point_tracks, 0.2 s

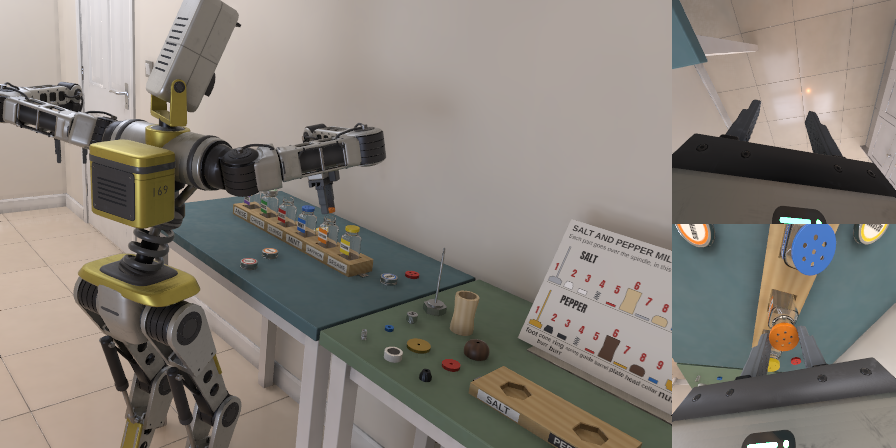R -23 -45 1710, 15 96 23, 35 -27 90, 38. L -839 -206 1890, -10 94 32, -95 1 -31, 63. Base. Camera 644, 10 -94 -32
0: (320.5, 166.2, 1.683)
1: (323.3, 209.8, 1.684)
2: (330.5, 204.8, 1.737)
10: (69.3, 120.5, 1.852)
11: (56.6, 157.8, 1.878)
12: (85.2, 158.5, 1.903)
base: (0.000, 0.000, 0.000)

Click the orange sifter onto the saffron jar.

0: (320.4, 168.7, 1.684)
1: (323.8, 211.8, 1.690)
2: (329.9, 207.6, 1.733)
